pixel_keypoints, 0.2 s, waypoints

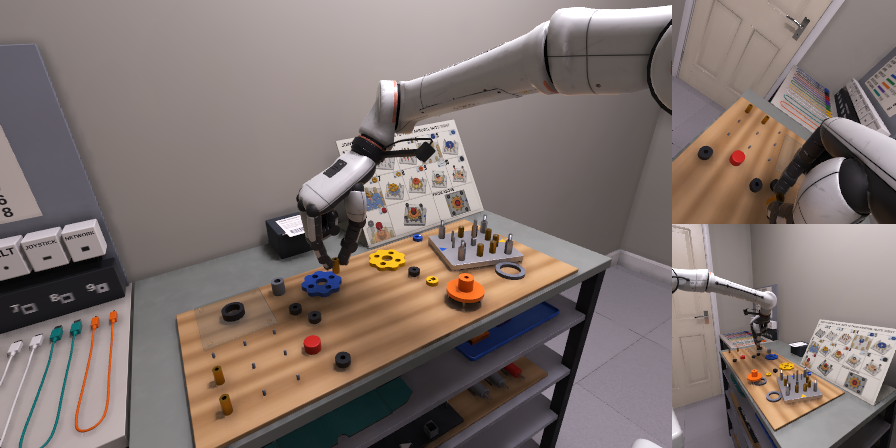R -3 63 653, 3 91 41, -92 19 -35, 0, tips 22 50 176, 23 79 177, 9 63 89, -14 60 80, -31 60 72. Base. Camera 1257, -8 -91 -42

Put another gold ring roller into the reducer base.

R544432558546518552540521555t501511497i502490496m500499500r500500500l501500500 B500500500
